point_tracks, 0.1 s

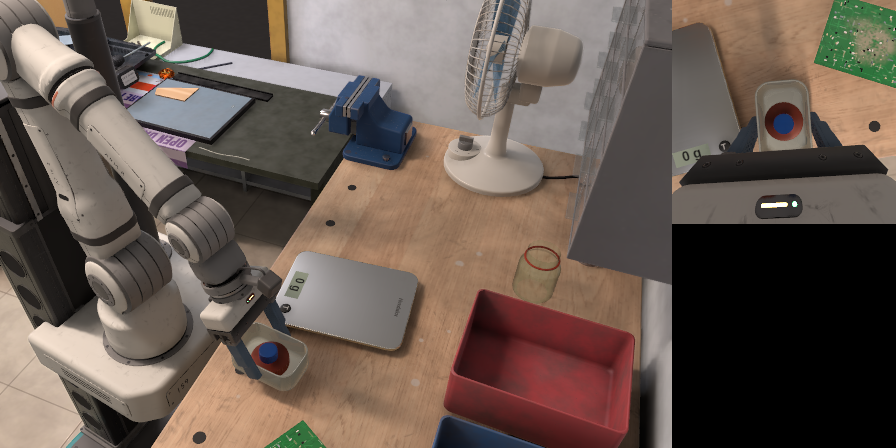R -101 189 891, 34 81 47, -48 58 -66, 69. Camera 769, 0 -75 -66
0: (232.7, 288.7, 0.835)
1: (282.8, 329.1, 0.921)
2: (249.6, 372.6, 0.862)

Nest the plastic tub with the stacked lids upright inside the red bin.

0: (235.9, 278.9, 0.820)
1: (286.0, 321.8, 0.905)
2: (253.9, 363.6, 0.848)
